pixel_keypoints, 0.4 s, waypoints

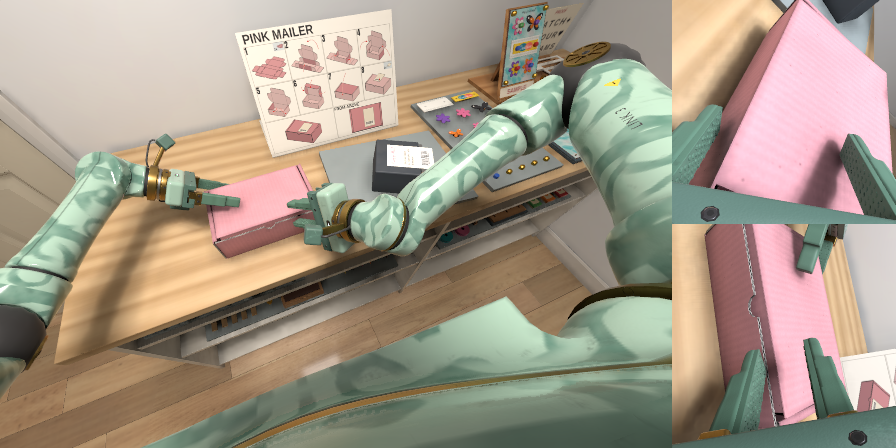R -75 -20 496, -75 -11 66, -24 -88 -42, 31. L -242 -68 580, 83 9 55, 47 40 -78, 90. Base. Camera 523, 0 -54 -84

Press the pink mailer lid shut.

R574432512517450493509417474 L332448504397478517391445495 B500500500
